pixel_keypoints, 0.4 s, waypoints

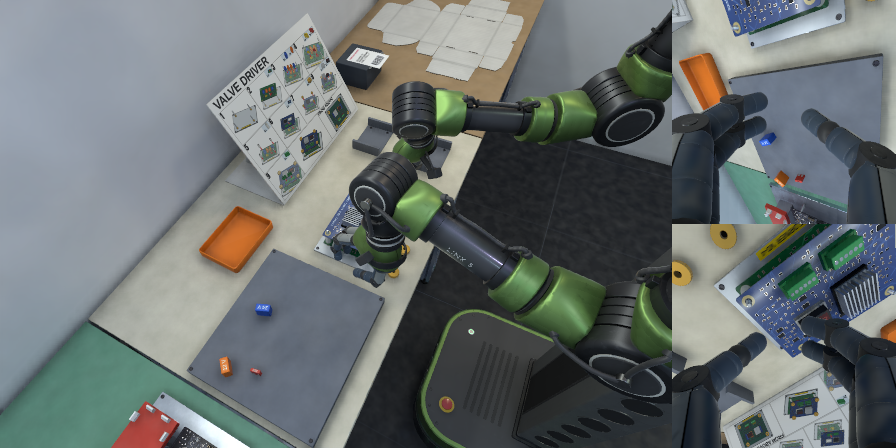R 127 -94 885, -27 55 79, -80 33 -51, 29, tips 0 -24 145, 12 23 146, -12 22 146. L 29 71 741, -35 29 89, 59 80 -3, 29, tips 0 24 145, 12 -22 146, -12 -22 146. Base. Camera 766, -5 -58 -81

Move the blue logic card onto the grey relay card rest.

R553374502549422506548446502t500500500i500500500m500500500 L543532500522571500506539500t500500500i500501500m500500500 B500500500
